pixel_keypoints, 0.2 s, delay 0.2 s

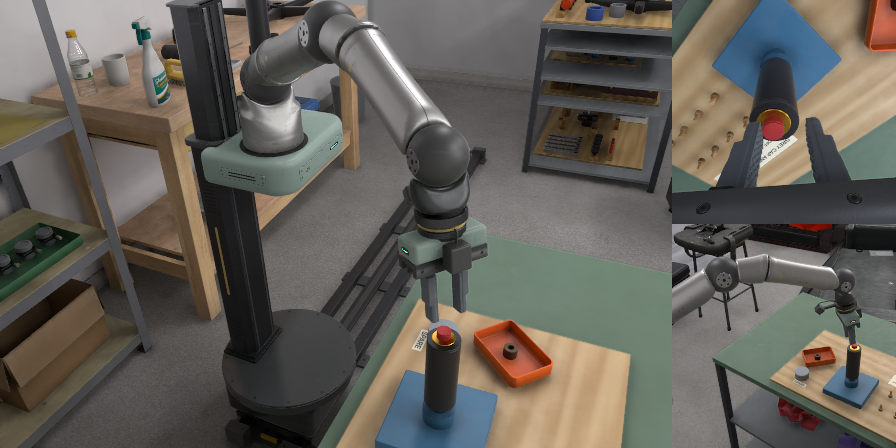R 154 117 820, 12 91 40, 91 -26 31, 34. Base. Camera 801, -5 -84 -54

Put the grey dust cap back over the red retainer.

R605478602583596592633572602
